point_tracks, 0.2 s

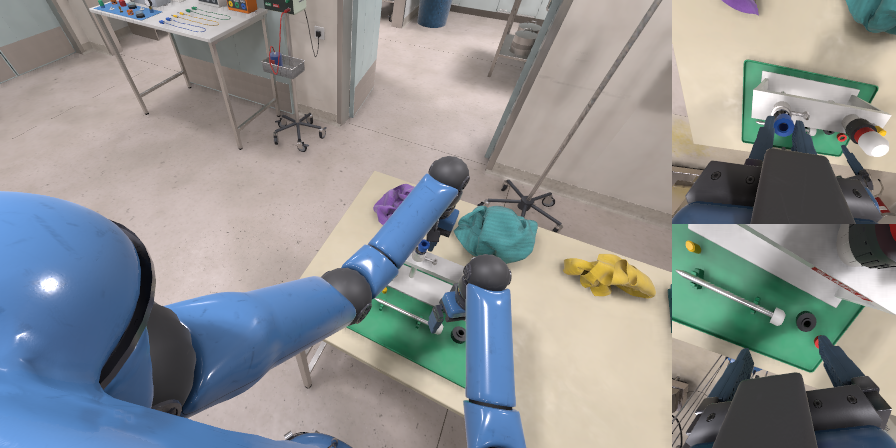R 282 237 778, 0 64 77, 99 -11 9, 94. L 224 45 819, 0 64 77, 88 36 -30, 28. Base. Camera 867, 0 -64 -77
0: (468.7, 298.8, 0.685)
1: (429.7, 325.1, 0.772)
2: (475.3, 318.8, 0.783)
10: (435.4, 208.9, 0.727)
11: (433.1, 244.6, 0.812)
12: (414.9, 237.4, 0.827)
base: (0.000, 0.000, 0.000)

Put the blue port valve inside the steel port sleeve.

0: (468.9, 298.8, 0.685)
1: (429.9, 325.1, 0.772)
2: (475.5, 318.7, 0.783)
10: (433.5, 210.0, 0.732)
11: (426.2, 243.2, 0.821)
12: (418.5, 240.2, 0.827)
